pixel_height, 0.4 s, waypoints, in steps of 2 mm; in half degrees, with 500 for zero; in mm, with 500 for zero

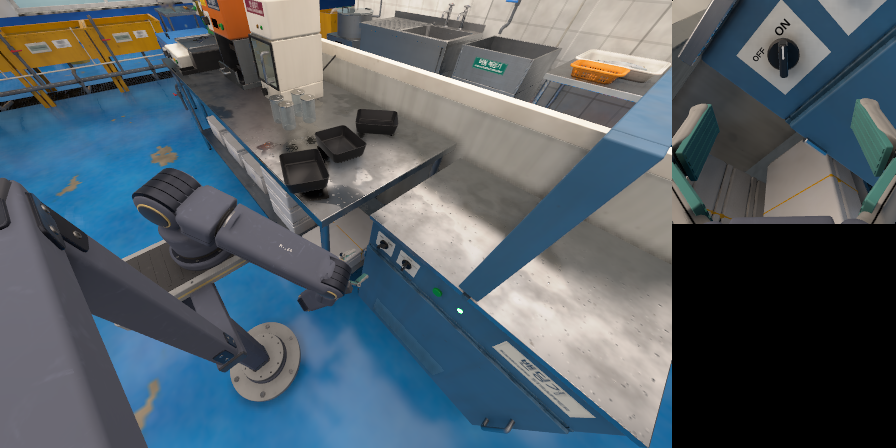R 87 707 412, 79 0 62, 44 71 -56, 96. Camera 1402, 0 77 64, 100 0 0

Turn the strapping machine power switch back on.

done
